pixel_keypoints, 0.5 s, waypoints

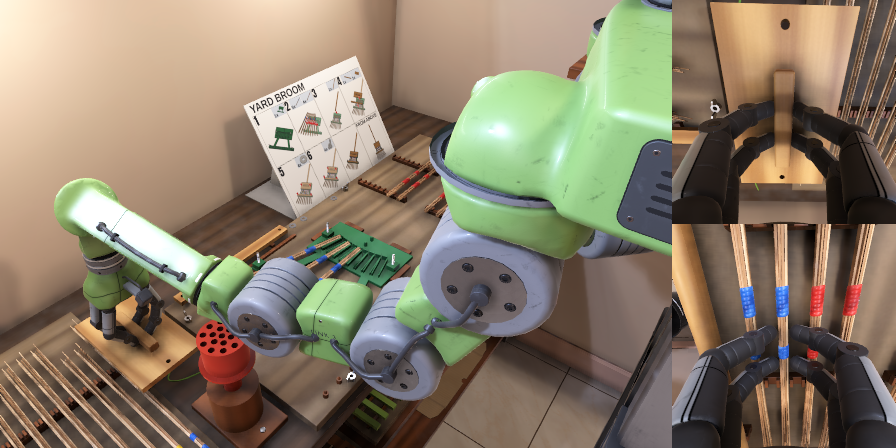R 344 -76 1265, 2 80 60, -77 -37 52, 11, tips 18 -14 147, 18 13 146, -18 13 146, -18 -13 146. L -341 178 863, 2 80 60, -64 47 -61, 12, tips 18 13 146, 18 -15 146, -18 -15 146, -18 13 146. Base. Camera 748, -2 -80 -60

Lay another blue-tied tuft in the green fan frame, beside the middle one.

R644391501641457503632453500t500503500i500496500m500496500r500504500 L279577499294660503304650496t500479489i500531483m500530484r500470483 B500500500
